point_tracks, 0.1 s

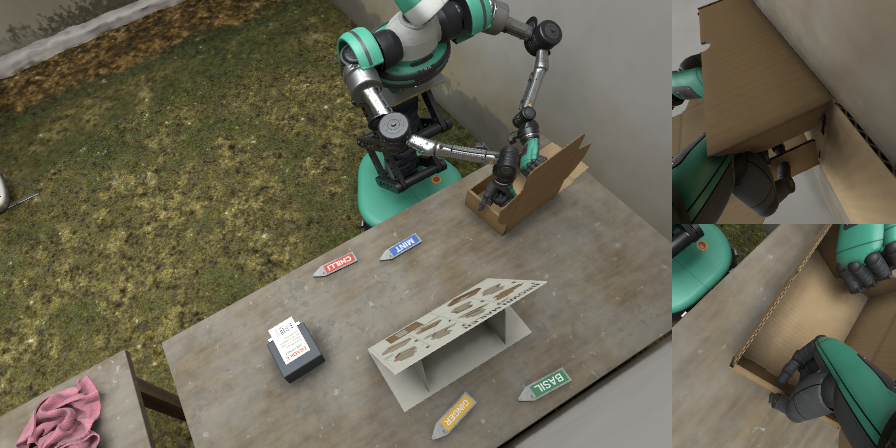R 471 -54 1401, -37 73 57, 75 -13 65, 4, tips 17 32 125, 18 57 121, 7 45 63, -10 43 56, -22 42 51. L 687 -144 1437, 70 70 -11, 70 -66 26, 0, tips 17 -37 106, 19 -51 108, 6 -45 63, -10 -43 56, -22 -42 51. Base. Camera 2049, -13 -53 -84
0: (506.1, 175.7, 1.332)
1: (481.9, 206.2, 1.393)
2: (485.8, 205.5, 1.409)
3: (0.017, 0.032, 0.125)
4: (0.018, 0.057, 0.121)
5: (0.007, 0.045, 0.063)
6: (-0.010, 0.043, 0.056)
7: (-0.022, 0.042, 0.051)
10: (518.9, 153.5, 1.450)
11: (548.4, 176.8, 1.439)
12: (544.8, 180.7, 1.434)
13: (0.017, -0.037, 0.106)
14: (0.019, -0.051, 0.108)
15: (0.006, -0.045, 0.063)
16: (-0.010, -0.043, 0.056)
17: (-0.022, -0.042, 0.051)
base: (0.000, 0.000, 0.000)

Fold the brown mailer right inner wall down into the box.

0: (501.2, 178.9, 1.323)
1: (480.5, 208.3, 1.400)
2: (484.4, 206.8, 1.410)
3: (0.019, 0.063, 0.112)
4: (0.020, 0.043, 0.116)
10: (517.9, 156.0, 1.462)
11: (548.0, 178.5, 1.446)
12: (544.5, 182.4, 1.441)
13: (0.020, -0.056, 0.093)
14: (0.023, -0.033, 0.093)
16: (-0.010, -0.042, 0.056)
